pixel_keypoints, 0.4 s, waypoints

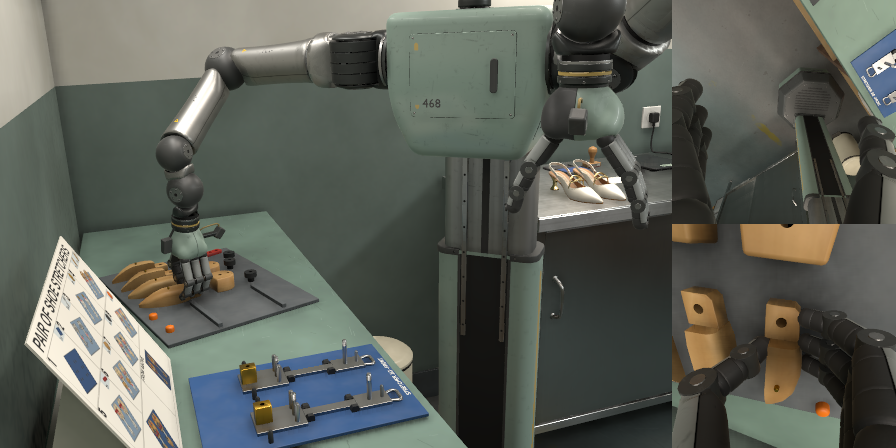R -336 141 1472, -8 91 40, 71 33 -62, 21, tips 0 -20 144, 23 20 146, 0 19 146, -23 20 146. L 296 -22 809, 4 96 29, -89 -9 45, 126, tips 0 76 145, 23 -74 147, 0 -74 147, -23 -74 147. Base. Camera 1429, -4 -96 -29

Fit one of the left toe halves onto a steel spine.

R349511497346580494353586500t500521490i500487496m500487496r500487495 L743326500678465500802479500 B500500500
